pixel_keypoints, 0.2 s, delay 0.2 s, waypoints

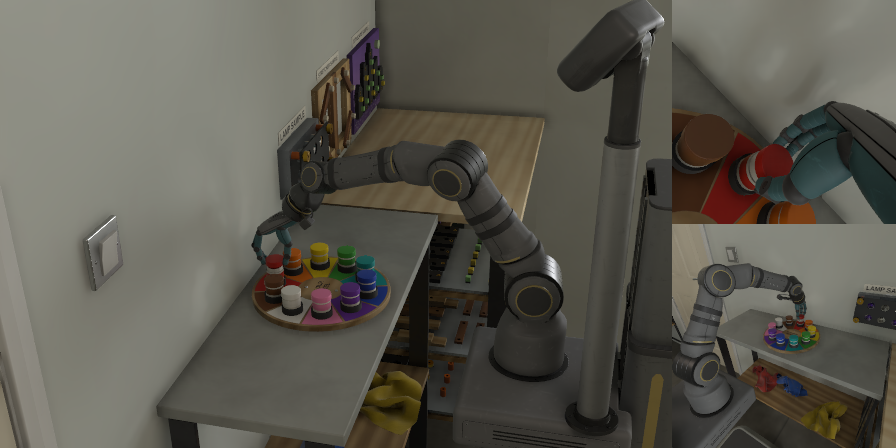R -130 74 1869, 3 90 44, -97 -8 23, 32, tips 13 16 105, 18 60 105, 3 61 105. Base. Camera 952, -4 -90 -44

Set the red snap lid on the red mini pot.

R433475499445553500429551498t502522494i499487497m500493498 B501499500
